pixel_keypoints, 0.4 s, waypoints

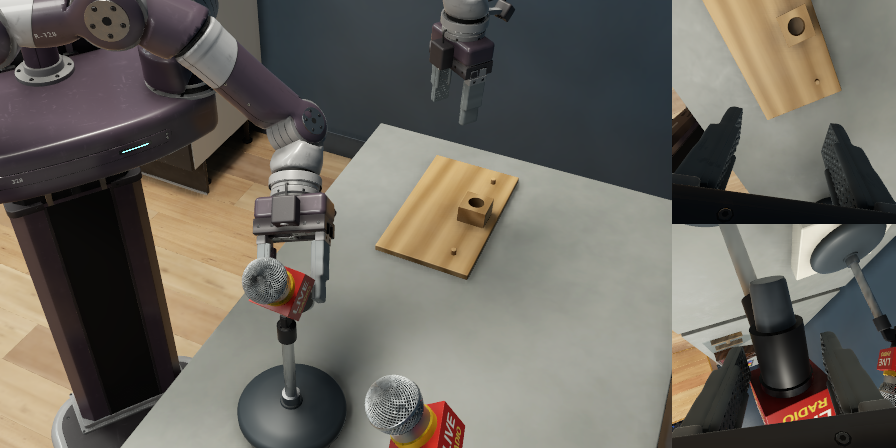R -55 86 962, -1 96 -29, 97 -6 -25, 58. L 185 -188 1208, -1 75 66, 48 58 -66, 65. Base. Camera 921, 0 -75 -66

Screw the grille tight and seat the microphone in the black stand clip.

R458462502428599501483595503 L625216500 B500500500
